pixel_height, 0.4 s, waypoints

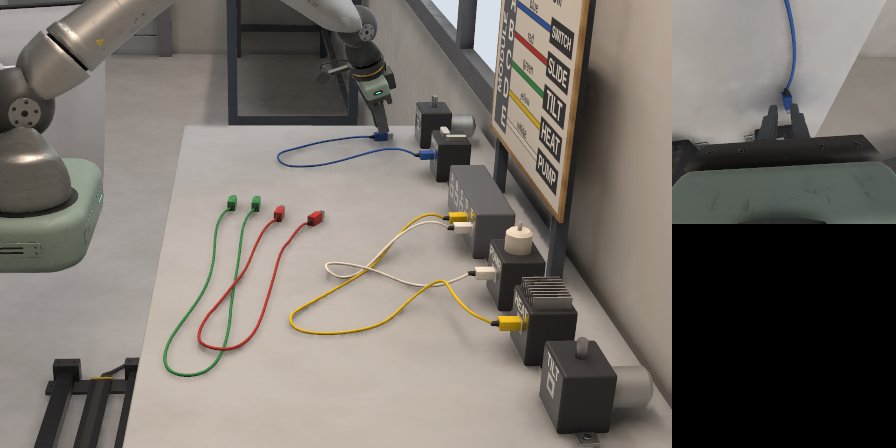R 105 604 1966, 25 93 28, -25 -22 94, 18. Base. Camera 643, 1 39 92, 100 -3 0

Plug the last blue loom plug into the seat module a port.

R379129024510500502500 B500500500
